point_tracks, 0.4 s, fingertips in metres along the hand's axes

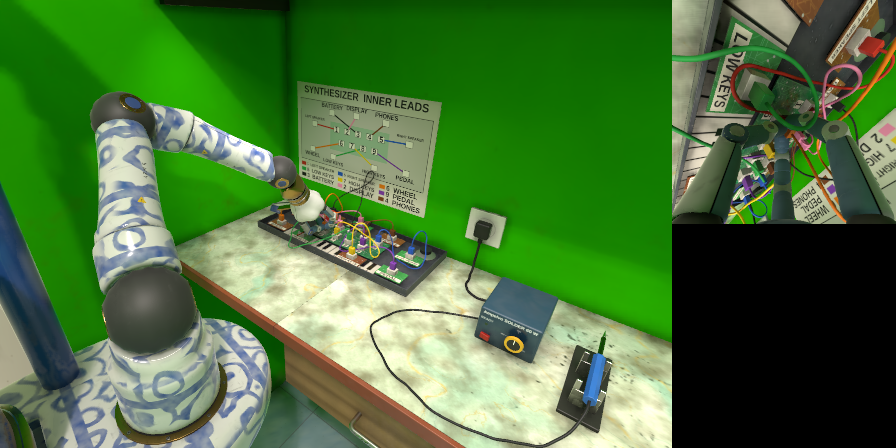R -37 4 1059, 36 48 80, 52 -81 26, 3, tips 0 -4 142, 12 4 144, -12 4 144. Base. Camera 1427, 3 -88 -47
0: (303.9, 201.9, 0.963)
1: (319.7, 227.9, 1.056)
2: (324.1, 221.1, 1.062)
3 thumb: (0.000, -0.004, 0.142)
4 index: (0.012, 0.004, 0.144)
5 middle: (-0.012, 0.004, 0.144)
base: (0.000, 0.000, 0.000)

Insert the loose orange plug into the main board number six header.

0: (304.4, 203.8, 0.967)
1: (320.4, 229.3, 1.060)
2: (324.1, 223.5, 1.065)
3 thumb: (0.000, 0.002, 0.138)
4 index: (-0.008, -0.005, 0.133)
5 middle: (0.008, -0.005, 0.133)
